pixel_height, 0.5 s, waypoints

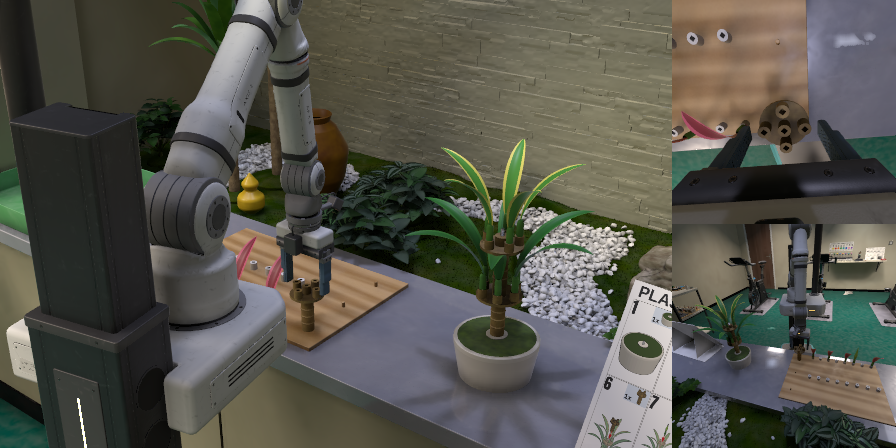R -76 881 1680, 0 100 -1, 77 0 -63, 85. Base. Camera 999, -1 41 91, 100 2 0

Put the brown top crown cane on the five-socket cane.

R305284110500500500460 B500500500
